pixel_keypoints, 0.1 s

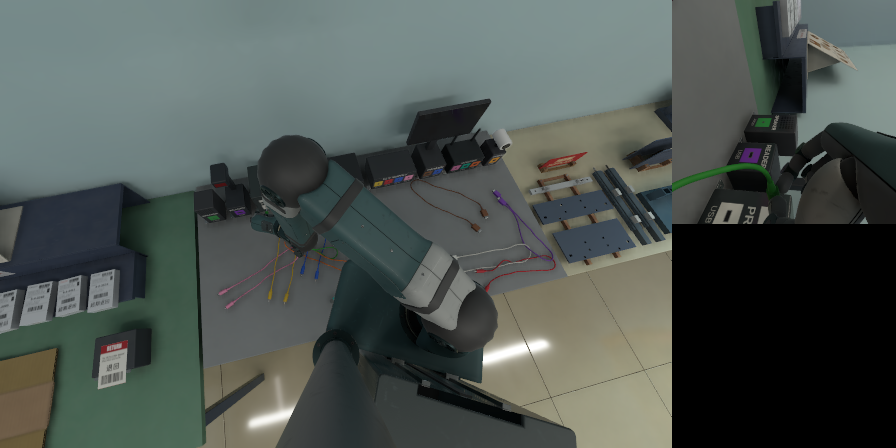R -237 -32 860, -19 -41 89, -98 0 -20, 1, tips 18 33 108, 20 53 110, 7 45 62. Base. Head 15 69. Camera 903, 0 -36 -93

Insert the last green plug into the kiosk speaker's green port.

R419508489422485489419485491t500506495i501490493m500500501 B500500500 E499500
